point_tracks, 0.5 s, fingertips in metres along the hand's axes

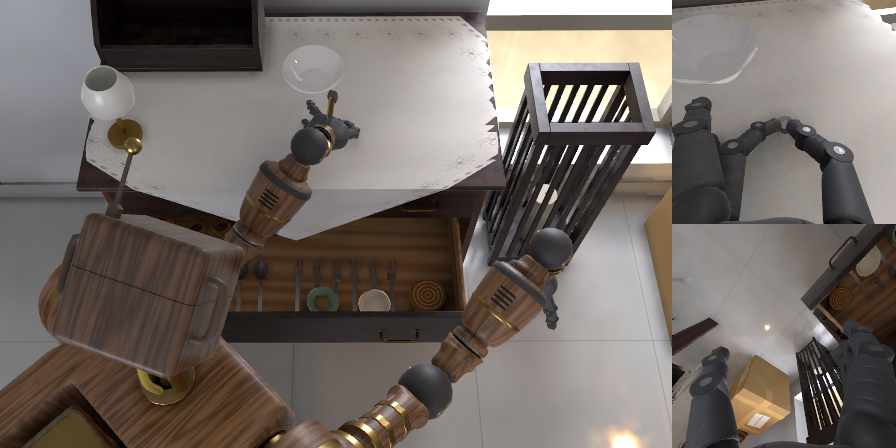R 389 157 1555, 1 48 88, -71 -62 34, 126, tips 0 -75 145, 23 74 147, 0 74 147, -23 74 147. L 13 -230 1715, 29 -32 90, 93 32 -18, 5, tips 0 12 145, 23 -86 142, 0 -11 147, -23 -87 141. Camera 1829, -1 -48 -88
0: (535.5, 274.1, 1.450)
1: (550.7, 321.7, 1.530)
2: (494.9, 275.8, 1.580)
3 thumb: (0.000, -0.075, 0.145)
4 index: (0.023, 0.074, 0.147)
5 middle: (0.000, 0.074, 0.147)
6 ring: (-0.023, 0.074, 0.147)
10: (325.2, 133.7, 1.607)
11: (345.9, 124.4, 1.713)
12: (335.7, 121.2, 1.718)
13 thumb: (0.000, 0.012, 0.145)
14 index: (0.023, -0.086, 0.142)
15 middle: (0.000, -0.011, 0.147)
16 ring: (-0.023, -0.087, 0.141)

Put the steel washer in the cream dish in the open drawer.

0: (535.3, 274.0, 1.451)
1: (550.4, 321.6, 1.531)
2: (494.7, 275.7, 1.581)
10: (323.2, 136.3, 1.600)
11: (343.9, 126.5, 1.706)
12: (335.8, 123.7, 1.710)
13 thumb: (0.000, 0.007, 0.143)
14 index: (0.023, -0.083, 0.142)
15 middle: (0.000, -0.002, 0.144)
16 ring: (-0.023, -0.092, 0.138)
